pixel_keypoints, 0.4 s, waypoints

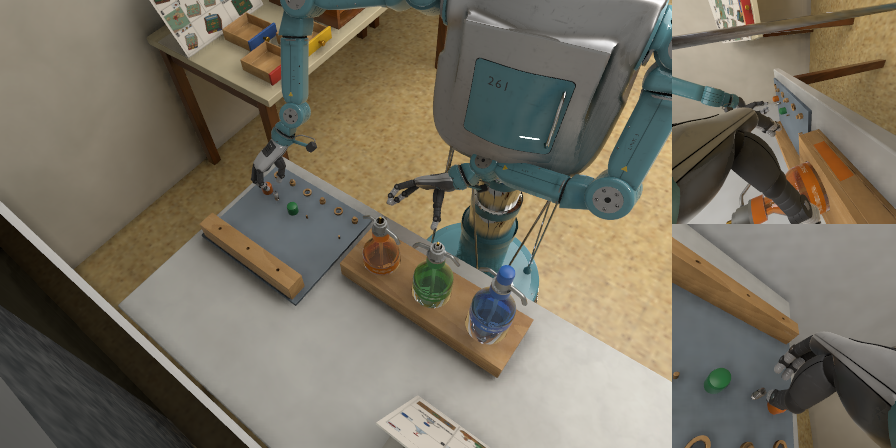R -182 -119 1408, 4 60 80, -88 41 -26, 26, tips 15 26 124, 24 67 126, 7 67 125. L 197 -25 1275, -48 86 15, 75 50 -43, 96, tips 16 19 119, 21 -113 121, 4 -113 122. Base. Camera 1896, -9 -57 -82

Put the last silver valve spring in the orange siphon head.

R432408527445447525432454527t500500500i500500500m500500500 L598423500t500500500i500497498m500500500 B500500500
